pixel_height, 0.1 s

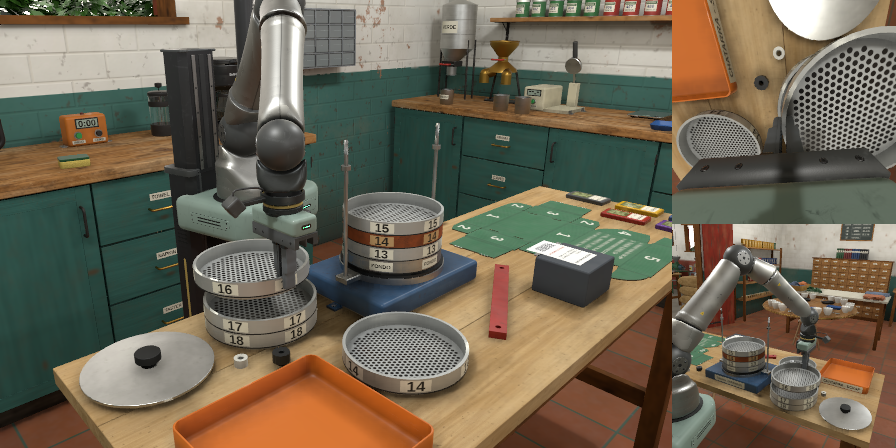R -83 392 829, 0 100 0, -68 1 74, 5. Base. Camera 512, 0 34 94, 100 0 0

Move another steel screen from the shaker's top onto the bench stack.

R291285108501500501495 B500500500
